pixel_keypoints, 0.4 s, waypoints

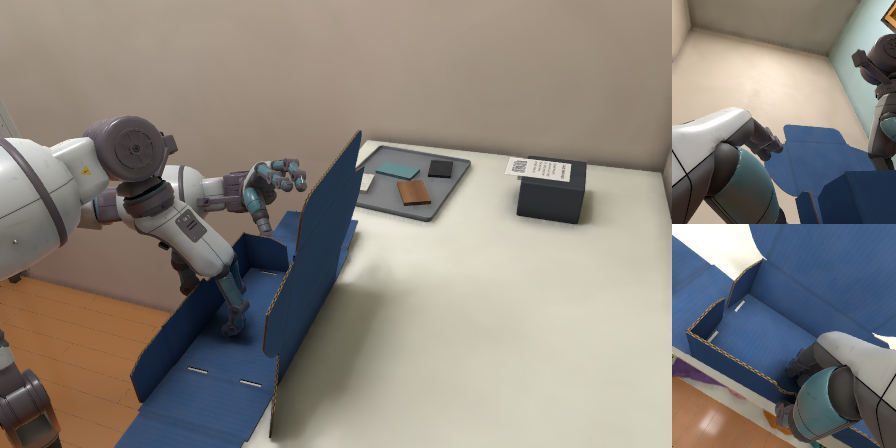R -210 112 831, -25 76 60, 90 41 -15, 44, tips 25 64 147, 30 130 153, 4 127 154. L -98 -14 979, 39 65 -66, -30 76 58, 119, tips 22 15 151, 30 -130 154, 5 -131 154. Base. Camera 1370, -5 -85 -53

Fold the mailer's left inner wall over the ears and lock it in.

R370539509344610507372634512t501505498i500500500m499496502 L433409483432508460459413477t500497501i500501500m500501500 B500500500
